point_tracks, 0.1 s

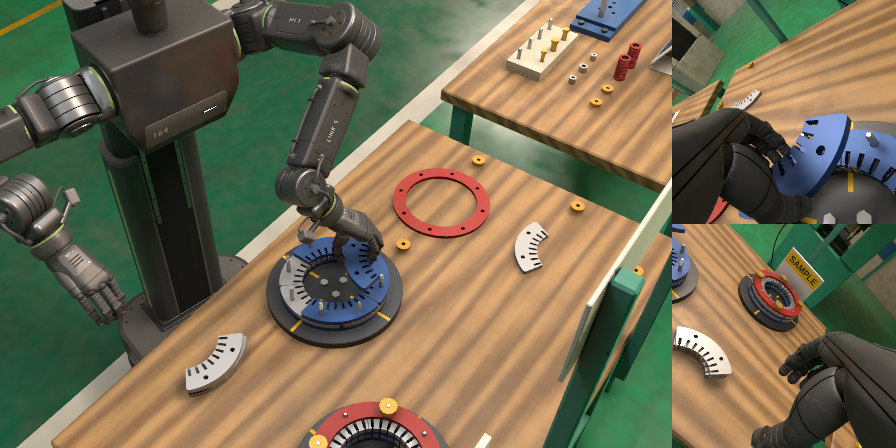R -368 122 1181, 1 69 72, 84 39 -38, 54, tips 13 6 105, 17 73 105, 4 72 106, -11 72 102, -23 75 92. L 38 63 1410, 1 69 73, -100 3 -2, 41, tips 12 -13 104, 17 -66 105, 3 -66 105, -10 -68 102, -23 -69 92. Base. Camera 1172, -1 -69 -72
0: (82.5, 249.8, 1.094)
1: (85.0, 290.2, 1.195)
2: (118.8, 310.4, 1.167)
3: (0.013, 0.006, 0.105)
4: (0.017, 0.073, 0.105)
5: (0.004, 0.072, 0.106)
6: (-0.011, 0.072, 0.102)
7: (-0.023, 0.075, 0.092)
10: (355.8, 211.9, 1.323)
11: (339.1, 256.9, 1.409)
12: (371.1, 255.9, 1.410)
13: (0.012, -0.013, 0.104)
14: (0.017, -0.066, 0.105)
15: (0.003, -0.066, 0.105)
16: (-0.010, -0.068, 0.102)
17: (-0.023, -0.069, 0.092)
base: (0.000, 0.000, 0.000)

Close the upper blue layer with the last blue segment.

0: (82.7, 249.9, 1.094)
1: (85.1, 290.3, 1.195)
2: (118.9, 310.6, 1.167)
3: (0.013, 0.005, 0.105)
5: (0.004, 0.073, 0.106)
6: (-0.011, 0.073, 0.102)
7: (-0.023, 0.074, 0.092)
10: (355.9, 211.6, 1.322)
11: (343.1, 256.6, 1.409)
12: (367.3, 255.8, 1.409)
13: (0.013, -0.039, 0.098)
14: (0.017, -0.050, 0.102)
15: (0.004, -0.056, 0.103)
16: (-0.010, -0.067, 0.102)
base: (-0.025, -0.050, 0.023)
